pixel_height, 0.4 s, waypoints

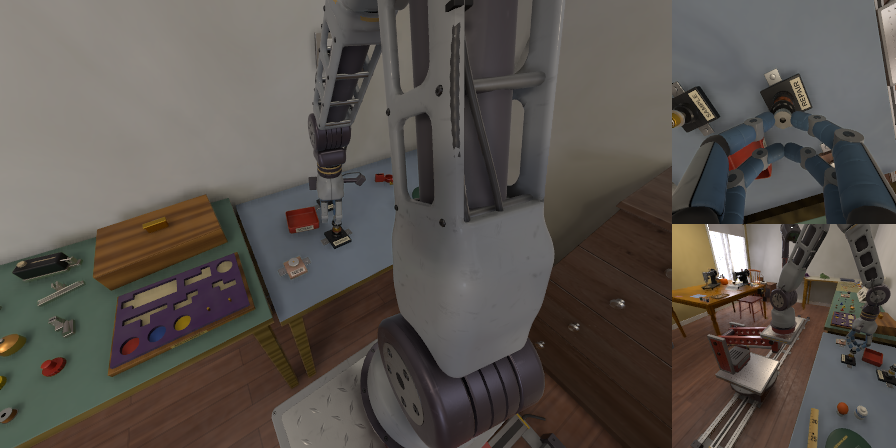R -16 456 486, 0 100 1, 11 1 -99, 15, tips 19 -16 147, 18 15 147, -18 6 143, -18 -6 143. Base. Head -31 45. Camera 549, 0 71 71, 100 0 0

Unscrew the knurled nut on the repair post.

R330213094500570500503t500498500i500501500m500501500r500499500 B500500500 E500499
